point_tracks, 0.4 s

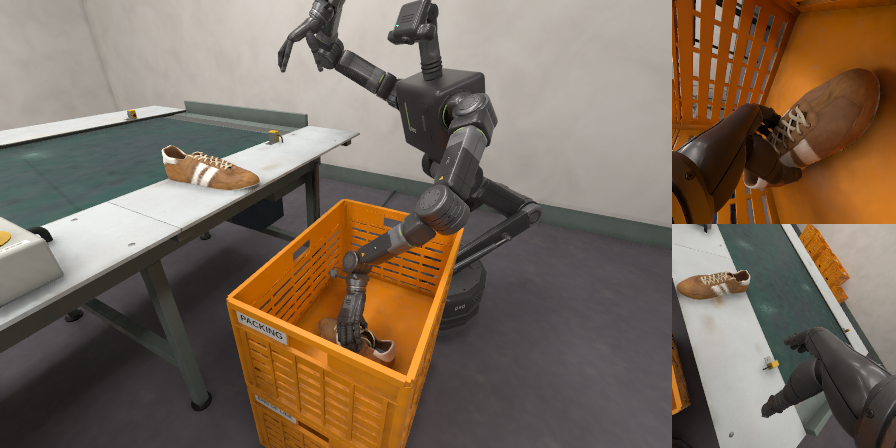R -107 -491 965, 0 86 50, -98 10 -17, 96, tips 15 -12 123, 21 106 124, 4 106 125, -13 107 122, -28 104 102. L 62 337 900, 36 91 22, 60 -41 69, 68, tips 15 -5 124, 20 -88 125, 4 -87 126, -13 -84 122, -28 -83 109. Camera 1113, 0 -86 -51
0: (298.8, 21.3, 0.905)
1: (319.1, 66.7, 0.975)
2: (282.3, 67.0, 0.955)
3: (0.015, -0.012, 0.123)
4: (0.021, 0.106, 0.124)
5: (0.004, 0.106, 0.125)
6: (-0.013, 0.107, 0.122)
7: (-0.028, 0.104, 0.102)
10: (341.5, 303.3, 0.873)
11: (364.2, 328.4, 0.930)
12: (347.6, 348.4, 0.870)
13: (0.015, -0.005, 0.124)
14: (0.020, -0.088, 0.125)
15: (0.004, -0.087, 0.126)
16: (-0.013, -0.084, 0.122)
17: (-0.028, -0.083, 0.109)

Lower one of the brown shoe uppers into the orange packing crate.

0: (298.9, 21.2, 0.905)
1: (319.2, 66.7, 0.975)
2: (282.3, 67.0, 0.955)
10: (341.4, 306.0, 0.880)
11: (362.6, 332.3, 0.931)
12: (348.9, 349.0, 0.881)
13: (0.016, -0.030, 0.122)
14: (0.021, -0.074, 0.125)
15: (0.004, -0.080, 0.125)
16: (-0.012, -0.081, 0.122)
17: (-0.027, -0.084, 0.109)
